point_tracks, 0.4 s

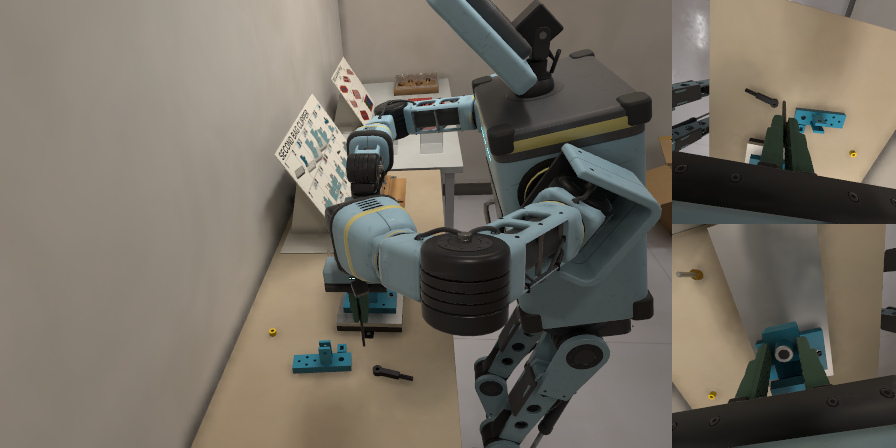R 87 46 1248, 11 85 52, 98 -2 -18, 30. L 47 172 930, 11 85 52, -98 2 19, 5. Base. Camera 851, -11 -85 -52
0: (365.5, 200.1, 1.186)
1: (359.3, 241.2, 1.253)
2: (379.0, 241.0, 1.243)
10: (354.0, 262.8, 0.868)
11: (353.4, 313.6, 0.933)
12: (366.2, 313.8, 0.928)
base: (0.000, 0.000, 0.000)

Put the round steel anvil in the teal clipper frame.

0: (364.8, 187.1, 1.172)
1: (358.6, 229.4, 1.239)
2: (378.5, 229.1, 1.230)
10: (353.9, 262.8, 0.868)
11: (354.5, 313.6, 0.932)
12: (365.0, 313.8, 0.928)
